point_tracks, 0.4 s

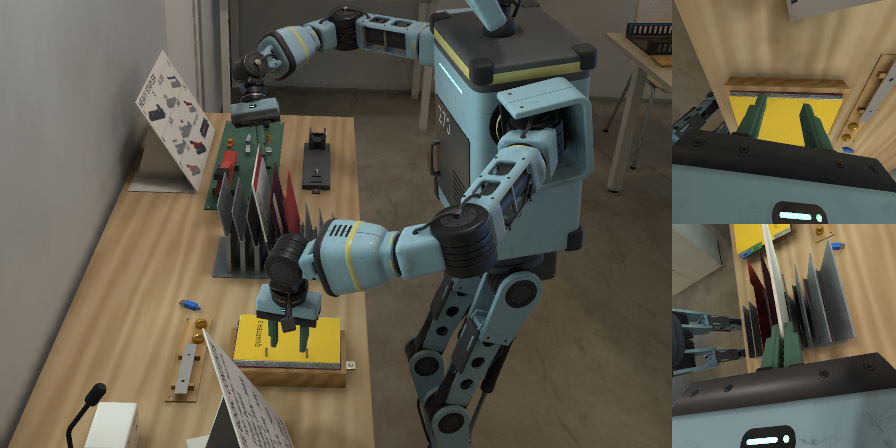R -180 -171 2016, 13 98 -17, -99 14 8, 3. L -89 223 1607, -4 78 63, -98 -15 13, 45. Base. Camera 1916, 4 -86 -51
0: (253.2, 102.9, 2.036)
1: (263.8, 150.3, 2.015)
2: (254.1, 151.8, 2.017)
10: (287.9, 295.2, 1.532)
11: (271.2, 338.1, 1.612)
12: (304.5, 344.0, 1.603)
base: (0.000, 0.000, 0.000)

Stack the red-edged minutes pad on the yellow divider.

0: (245.7, 102.3, 1.957)
1: (254.4, 150.1, 1.923)
2: (245.8, 151.7, 1.926)
10: (287.9, 295.4, 1.532)
11: (271.2, 338.3, 1.612)
12: (304.4, 344.2, 1.603)
